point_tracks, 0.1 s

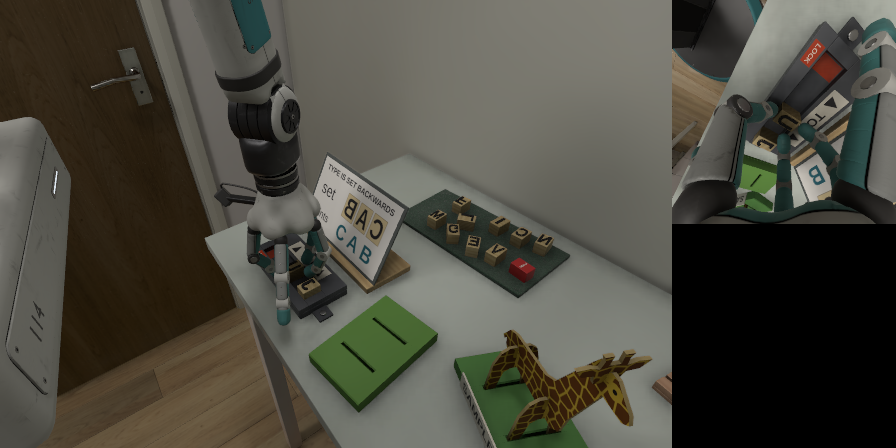R -66 67 645, 9 80 59, 96 -23 17, 35, tips 0 -26 147, 108 -35 134, 16 22 147, -14 19 146, -108 -35 134. Base. Camera 482, -7 -79 -61
0: (281.0, 202.3, 0.574)
1: (276.4, 269.7, 0.640)
2: (310.3, 261.1, 0.650)
3: (0.000, -0.026, 0.147)
4: (0.108, -0.035, 0.134)
5: (0.016, 0.022, 0.147)
6: (-0.014, 0.019, 0.146)
7: (-0.108, -0.035, 0.134)
base: (0.000, 0.000, 0.000)

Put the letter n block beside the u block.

0: (279.9, 194.5, 0.566)
1: (275.1, 263.6, 0.632)
2: (309.7, 254.9, 0.642)
4: (0.113, -0.037, 0.130)
5: (0.016, 0.021, 0.146)
6: (-0.015, 0.021, 0.146)
7: (-0.113, -0.037, 0.130)
